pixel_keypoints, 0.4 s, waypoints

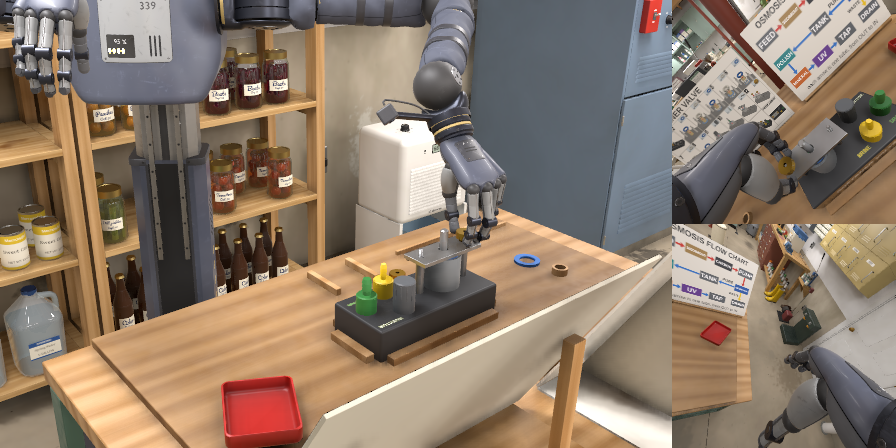R -340 -192 997, 0 92 40, 4 40 -92, 96, tips 15 -12 123, 21 106 124, 4 106 125, -13 107 122, -28 104 102. L 190 10 1155, 0 92 40, -48 -35 80, 27, tips 15 -26 125, 23 -68 126, 6 -67 125, -10 -41 65, -21 -39 59. Base. Camera 1445, 0 -92 -40

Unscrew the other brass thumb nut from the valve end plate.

R224137500t500500500 L632395500625499504627520495t501500500i500500500r500500500l500499500 B500500500
